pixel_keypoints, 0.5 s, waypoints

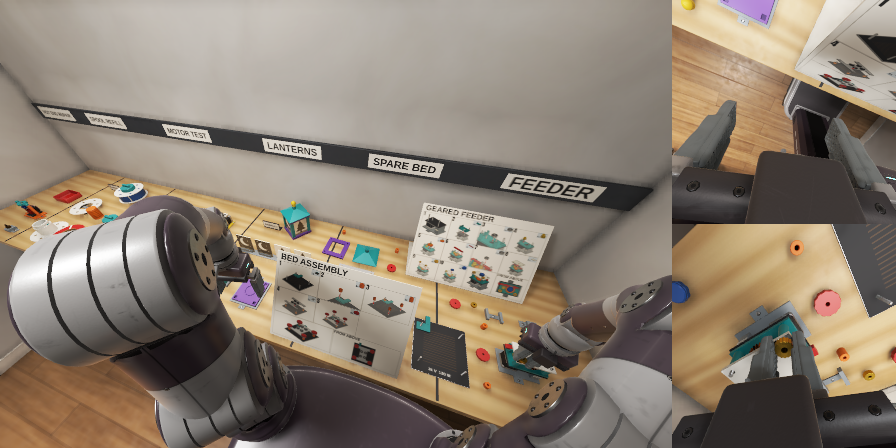R 510 365 608, 0 73 68, -76 -44 47, 18. L -245 166 573, 0 72 69, 100 6 -6, 94. Base. Camera 1586, 0 -73 -69

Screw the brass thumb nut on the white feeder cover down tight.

R715674502697705504674692499 L388552500 B500500500
